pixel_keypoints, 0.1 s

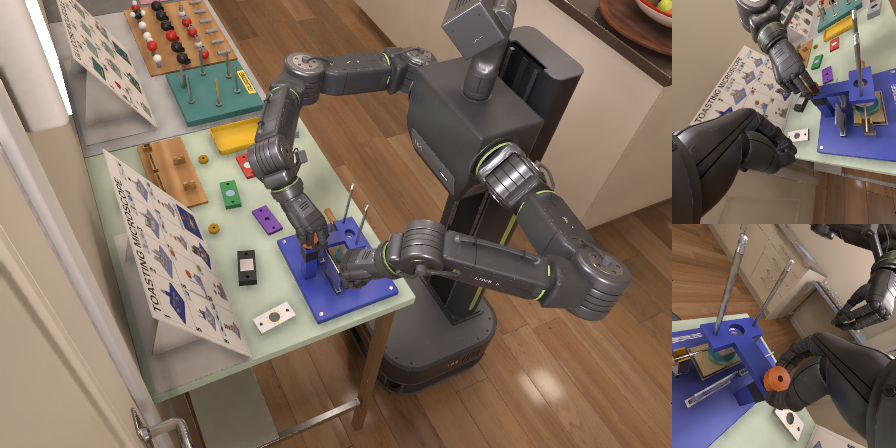R -53 30 1149, -6 64 76, 75 54 -39, 30, tips 12 16 105, 20 59 106, 6 59 105, -8 34 55, -18 33 50. L 40 108 1019, -7 64 76, 92 34 -20, 0, tips 12 -35 104, 20 -42 105, 5 -42 105, -8 -35 51, -18 -34 46. Base. Camera 1046, 6 -64 -76

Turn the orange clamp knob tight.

R475462500467510500480530500t500502499i500498499m500497501l500500500 L528526500t500496499i499503499m500501499r500500500l500500500 B500500500
